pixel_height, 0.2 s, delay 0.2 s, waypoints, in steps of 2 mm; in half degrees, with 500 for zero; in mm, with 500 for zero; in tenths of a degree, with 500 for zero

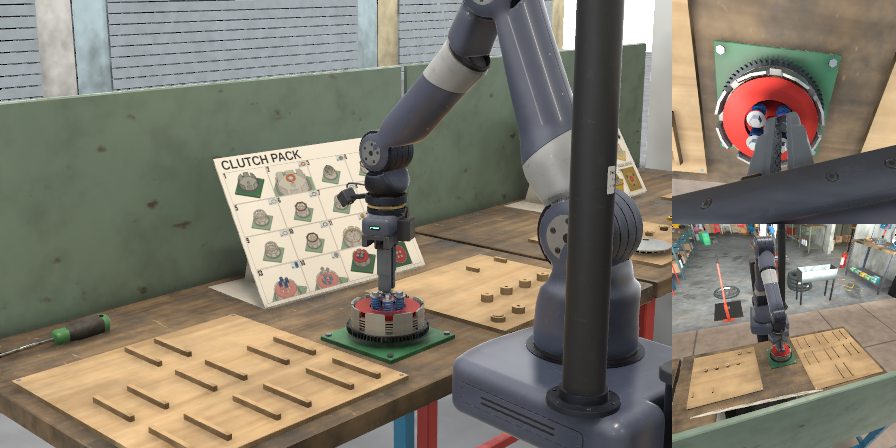R 76 468 1537, 0 100 0, 38 0 92, 9. Base. Camera 1422, 0 23 97, 100 2 0

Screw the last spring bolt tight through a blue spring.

R386281477500515500507 B500500500
